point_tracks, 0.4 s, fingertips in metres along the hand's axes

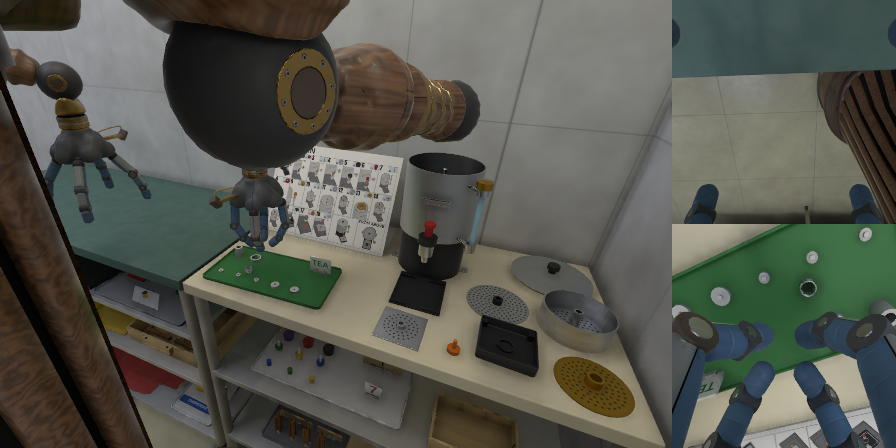R -193 43 869, -1 89 47, -4 -47 88, 32, tips 0 -25 179, 26 0 179, 0 26 179, -25 0 179. L -620 -68 873, -2 88 47, 94 -14 31, 195, tips 0 110 179, 110 0 179, 0 -110 179, -110 0 179. Base. Camera 548, 2 -89 -46
0: (256.7, 197.1, 0.814)
1: (259.5, 244.6, 0.847)
2: (262.6, 234.5, 0.892)
3 thumb: (0.000, -0.025, 0.179)
4 index: (0.026, 0.000, 0.179)
5 middle: (0.000, 0.026, 0.179)
6 ring: (-0.025, 0.000, 0.179)
10: (83.2, 152.2, 0.817)
11: (144.3, 192.5, 0.906)
12: (49.0, 202.1, 0.841)
13 thumb: (0.000, 0.110, 0.179)
14 index: (0.110, 0.000, 0.179)
15 middle: (0.000, -0.110, 0.179)
16 ring: (-0.110, 0.000, 0.179)
base: (0.000, 0.000, 0.000)

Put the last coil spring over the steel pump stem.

0: (240.1, 209.6, 0.821)
1: (243.0, 256.2, 0.855)
2: (247.0, 245.5, 0.900)
3 thumb: (0.000, -0.026, 0.179)
5 middle: (0.000, 0.025, 0.179)
10: (83.1, 152.2, 0.817)
11: (144.3, 192.5, 0.906)
12: (49.0, 202.1, 0.841)
